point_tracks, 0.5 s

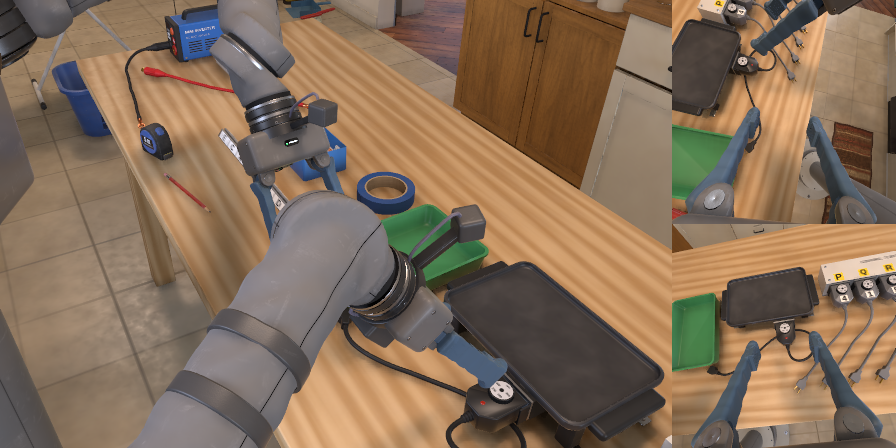R 133 124 661, 56 43 71, 48 53 -70, 78. L -17 39 751, 32 94 10, -83 33 -45, 76. Camera 688, 0 -80 -60
0: (405.7, 301.4, 0.576)
1: (432.7, 311.3, 0.696)
2: (490.0, 371.8, 0.627)
10: (288.1, 160.5, 0.740)
11: (286.8, 269.3, 0.730)
12: (353.3, 241.3, 0.773)

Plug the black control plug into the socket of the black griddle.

done
